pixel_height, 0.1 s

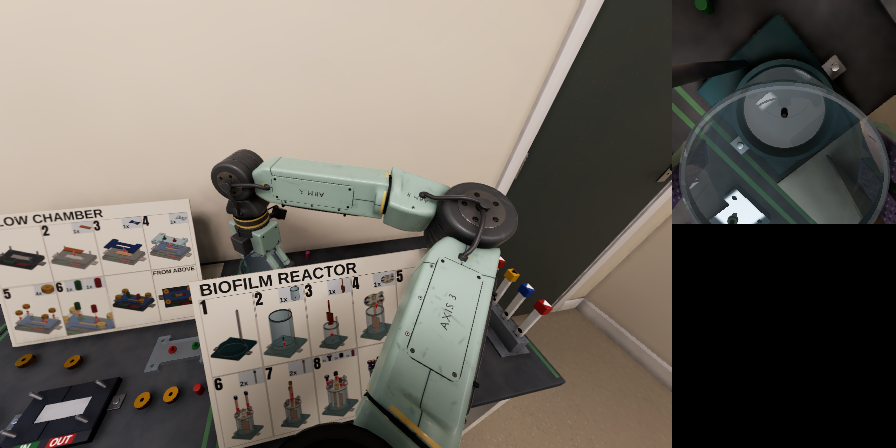R -163 408 361, -1 100 1, 86 1 -51, 104. Base. Camera 542, 0 60 80, 100 0 0

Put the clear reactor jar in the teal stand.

R266272131500500500491 B500500500
